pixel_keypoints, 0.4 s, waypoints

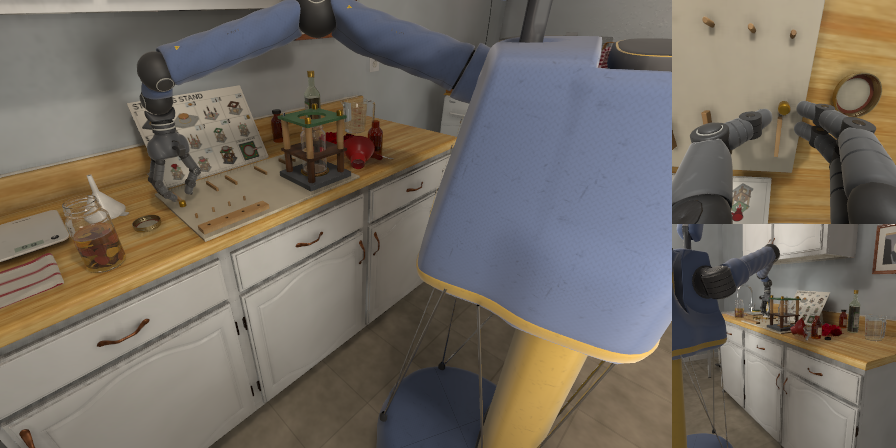R -471 -100 1062, 0 87 50, -70 35 -62, 30, tips 0 -27 177, 15 26 178, -15 25 178. Base. Camera 1426, -2 -85 -52

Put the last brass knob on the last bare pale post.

R338407516357459517337467512t500500500i500500500m500500500 B500500500
